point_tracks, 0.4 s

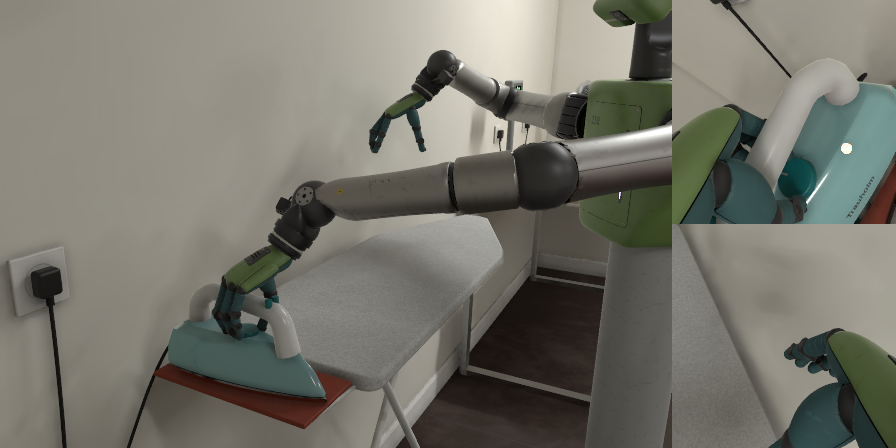R 154 -188 1446, 0 97 26, -99 3 -10, 96, tips 15 -12 123, 21 106 124, 4 106 125, -13 107 122, -28 104 102. L -142 160 935, -3 97 26, 93 -7 37, 32, tips 15 -23 124, 21 -72 126, 4 -68 125, -13 -65 121, -27 -67 109. Camera 1356, 0 -97 -26
0: (399.1, 96.9, 1.415)
1: (420.9, 146.4, 1.452)
2: (374.5, 147.1, 1.440)
3: (0.015, -0.012, 0.123)
4: (0.021, 0.106, 0.124)
5: (0.004, 0.106, 0.125)
6: (-0.013, 0.107, 0.122)
7: (-0.028, 0.104, 0.102)
10: (245.6, 251.9, 0.904)
11: (261.9, 321.7, 0.945)
12: (230.0, 325.9, 0.926)
13: (0.015, -0.023, 0.124)
14: (0.021, -0.072, 0.126)
15: (0.004, -0.068, 0.125)
16: (-0.013, -0.065, 0.121)
17: (-0.027, -0.067, 0.109)

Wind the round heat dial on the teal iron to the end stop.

0: (399.0, 96.9, 1.415)
1: (420.9, 146.4, 1.452)
2: (374.5, 147.1, 1.440)
10: (245.6, 251.0, 0.904)
11: (262.3, 319.9, 0.948)
12: (229.6, 326.0, 0.922)
13: (0.015, -0.021, 0.125)
14: (0.021, -0.073, 0.126)
15: (0.004, -0.071, 0.125)
16: (-0.013, -0.068, 0.121)
17: (-0.027, -0.070, 0.109)
